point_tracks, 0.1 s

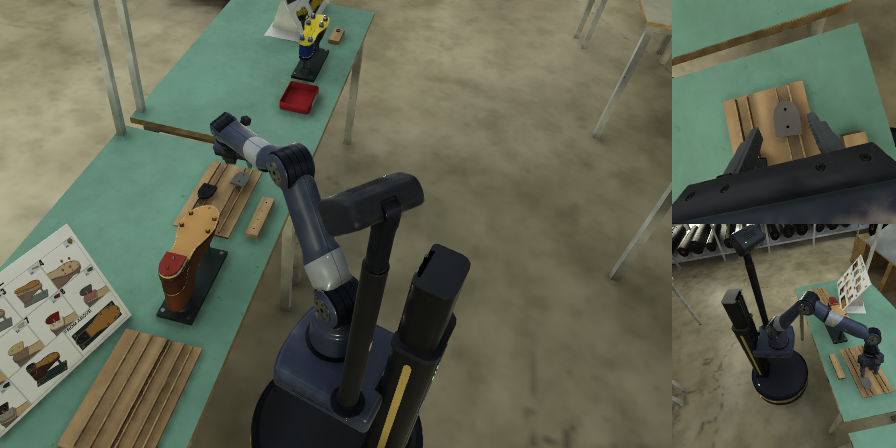R -311 -198 1844, 1 34 94, 98 19 -9, 64. Base. Camera 1318, 8 -69 -72
0: (231.0, 143.7, 1.731)
1: (225.4, 158.8, 1.848)
2: (250.5, 163.7, 1.841)
base: (0.000, 0.000, 0.000)

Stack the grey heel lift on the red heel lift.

0: (231.1, 148.8, 1.763)
1: (227.7, 162.8, 1.882)
2: (251.4, 169.3, 1.869)
